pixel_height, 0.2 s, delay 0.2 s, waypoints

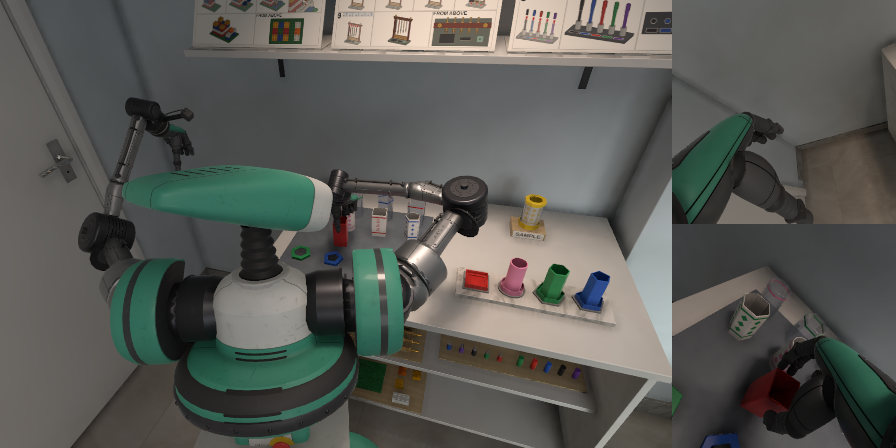R -22 694 960, 0 100 -1, 15 1 99, 54, tips 15 13 124, 23 81 126, 6 82 125, -10 40 66, -22 39 59. L -491 497 1043, 0 100 0, 1 0 -100, 96, tips 15 12 123, 21 -106 124, 4 -106 125, -13 -107 122, -28 -104 102. Base. Camera 784, -3 59 81, 100 5 0

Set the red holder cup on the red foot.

R339222084501501500494t500504500i500496500m500496500r500500499l500500500 L183159286500500500500 B500500500
